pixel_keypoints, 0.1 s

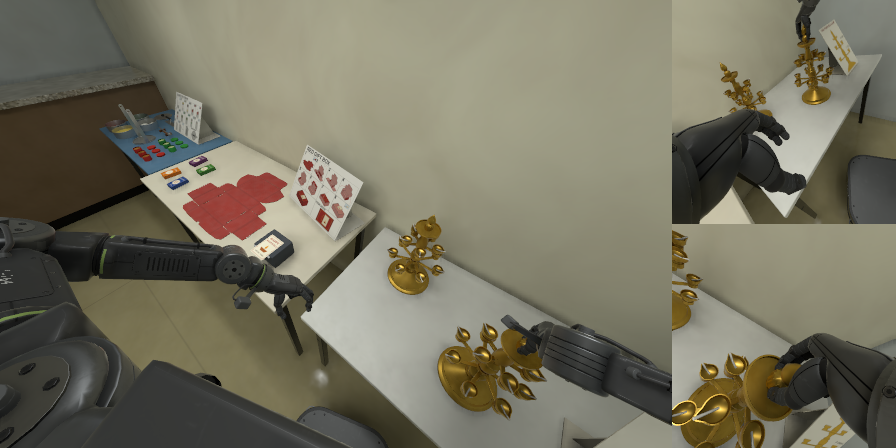R 420 267 493, -1 69 72, 83 -40 39, 21, tips 13 22 105, 20 55 105, 6 56 105, -8 35 47, -18 35 43. L -102 218 567, 13 88 45, -93 26 -26, 50, tips 13 -8 105, 20 -70 105, 5 -71 105, -8 -34 55, -18 -33 50. Base. Camera 1582, 0 -70 -72

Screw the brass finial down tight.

R729649500685685505691674493t501516495i499492497m500493497r500499501l500500500 L448572498444635497473620500t500500500i500500500m500500500r500500500l500500500 B500500500
